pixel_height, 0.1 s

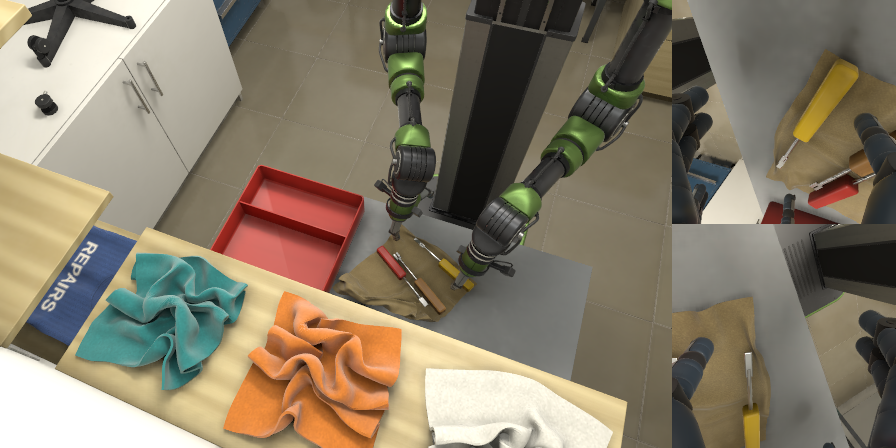R 105 1116 631, 22 94 28, 59 -35 73, 118, tips 0 -68 145, 12 67 147, -12 67 147. L 229 1119 499, 4 94 35, -51 32 -80, 118, tips 0 68 146, 12 -67 147, -12 -67 147. Base. Camera 1183, -7 88 48, 100 8 0

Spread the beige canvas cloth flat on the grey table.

R411216055500500500501t500500500i500500500m500500500 L466262052t500500500i500501500 B500500500
